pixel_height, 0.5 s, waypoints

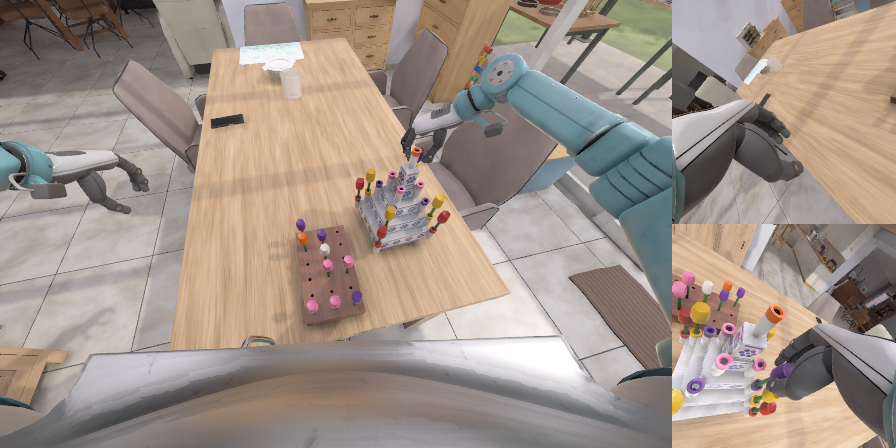R 217 403 474, -1 100 0, -95 0 30, 23, tips 17 27 125, 22 64 126, 4 66 126. L -414 353 292, 0 100 0, -7 0 -100, 41, tips 15 -19 124, 21 -75 126, 4 -75 125. Base. Head -2 57. Camera 671, 0 84 54, 100 0 0

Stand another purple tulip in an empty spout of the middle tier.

R407143301500503500516t499493499i499509499m500508499 L131196319500500500501t500500500i500499500m500499500 B500500500
